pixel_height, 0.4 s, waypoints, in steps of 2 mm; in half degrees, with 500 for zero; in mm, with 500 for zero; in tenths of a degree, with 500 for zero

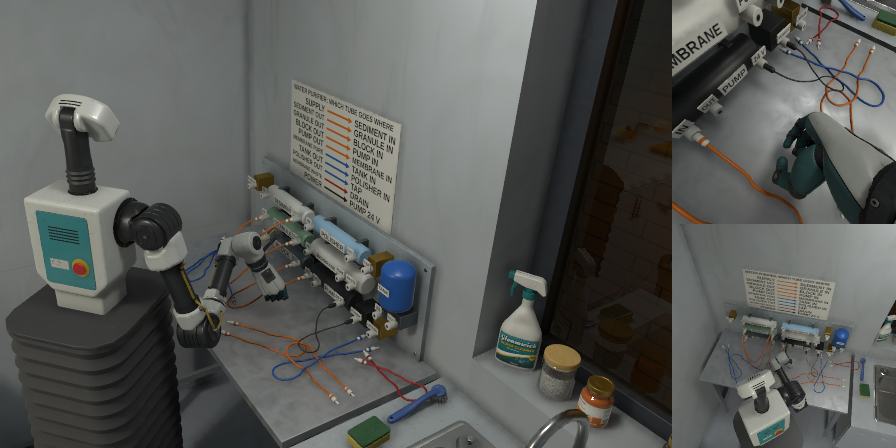R -145 1070 1669, 0 84 55, 68 40 -62, 5, tips 18 32 107, 18 62 108, 7 43 74, -10 40 66, -21 39 60. Base. Camera 1970, 2 44 90, 100 -5 0

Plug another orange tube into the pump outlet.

R277295450482456497500t500500500i500500500m500500500r500500500l500500500 B500500500
